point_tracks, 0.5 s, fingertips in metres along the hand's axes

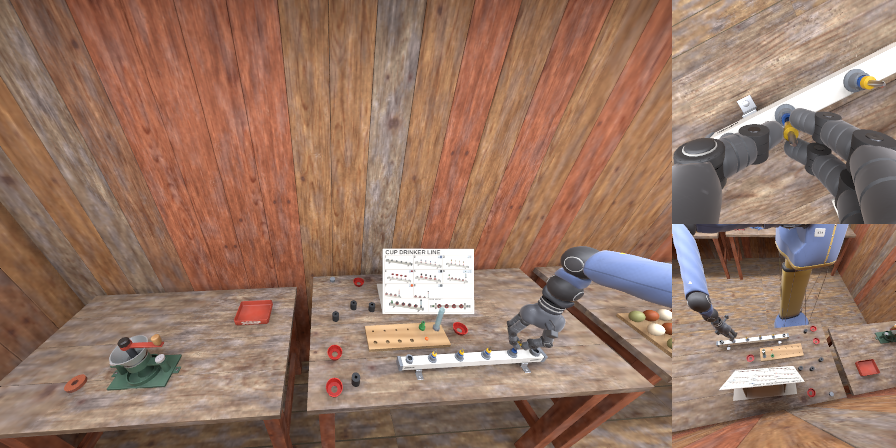R 656 420 790, -9 88 47, -89 -28 36, 2, tips 0 -12 177, 15 15 178, -15 11 178. Base. Camera 881, -1 -87 -49
0: (538.6, 319.1, 0.733)
1: (524.9, 343.5, 0.786)
2: (517.4, 340.6, 0.794)
3 thumb: (0.000, -0.012, 0.177)
4 index: (0.015, 0.015, 0.178)
5 middle: (-0.015, 0.011, 0.178)
base: (0.000, 0.000, 0.000)

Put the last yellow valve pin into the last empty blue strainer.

0: (536.8, 321.6, 0.741)
1: (522.9, 345.8, 0.793)
2: (516.2, 343.1, 0.800)
3 thumb: (0.000, -0.012, 0.176)
4 index: (0.015, 0.014, 0.178)
5 middle: (-0.015, 0.010, 0.178)
base: (0.000, 0.000, 0.001)
